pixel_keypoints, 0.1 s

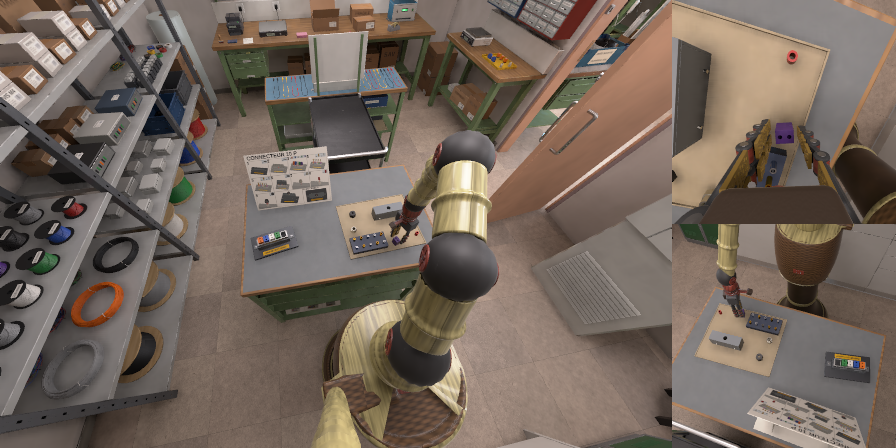R 309 64 1103, 0 54 84, 51 72 -47, 42. Base. Camera 1028, 0 -53 -85

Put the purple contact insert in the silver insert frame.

R567499504558514499563524508 B500500500
